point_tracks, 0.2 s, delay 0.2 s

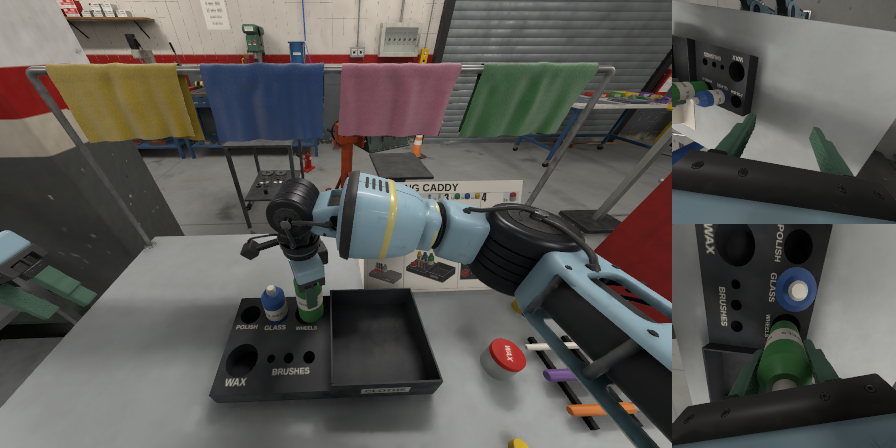R -61 139 470, 1 79 61, -39 -56 73, 54. L -426 124 350, 36 72 60, -93 31 18, 75. Base. Camera 1336, 0 -79 -62
0: (300.2, 247.7, 0.396)
1: (311.7, 303.5, 0.443)
2: (301.2, 276.1, 0.497)
10: (-41.8, 253.4, 0.279)
11: (41.2, 309.8, 0.359)
12: (84.5, 294.8, 0.342)
base: (0.000, 0.000, 0.000)

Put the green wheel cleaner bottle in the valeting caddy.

0: (295.5, 248.5, 0.399)
1: (307.1, 302.7, 0.448)
2: (297.8, 277.5, 0.497)
10: (-42.0, 253.4, 0.279)
11: (41.1, 309.8, 0.359)
12: (84.4, 294.8, 0.341)
